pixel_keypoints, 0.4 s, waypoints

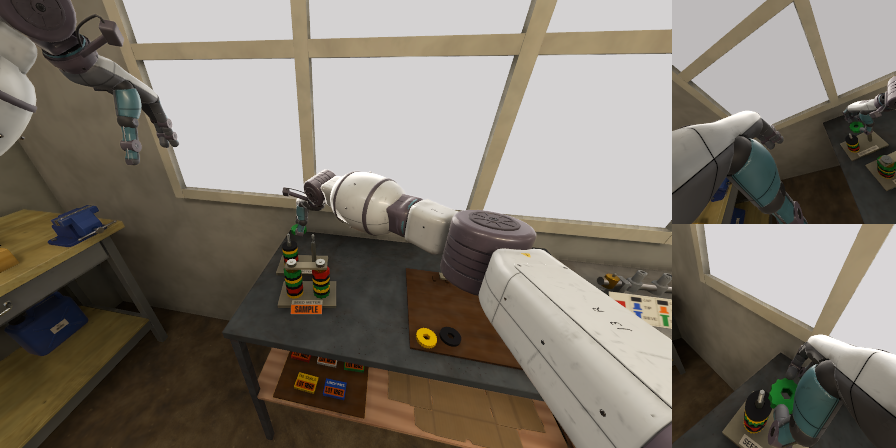R -140 16 903, -29 84 47, -14 -52 85, 29, tips 24 25 135, 25 92 136, 9 55 80. L -399 -168 530, 0 85 52, 7 52 -85, 119, tips 22 14 152, 30 -130 154, 6 -130 154. Base. Camera 661, 0 -86 -52

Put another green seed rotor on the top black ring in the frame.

R462463498455510504455503491t500510497i500491498m500500499 L293290499 B500500500
